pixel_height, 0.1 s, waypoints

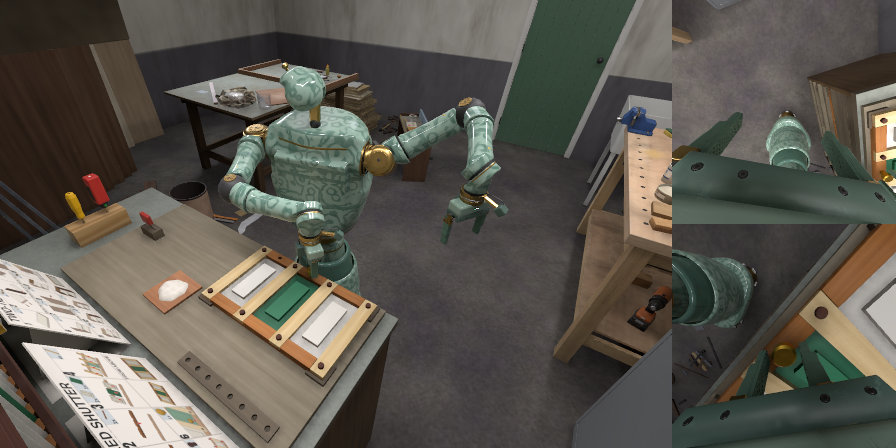R -65 755 755, 0 100 0, 34 0 -94, 42. L 374 610 759, 0 100 0, -91 0 -42, 110. Base. Camera 827, 1 61 80, 100 -1 0

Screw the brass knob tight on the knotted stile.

R311268072500470500500 L459233218499500500500 B500501500
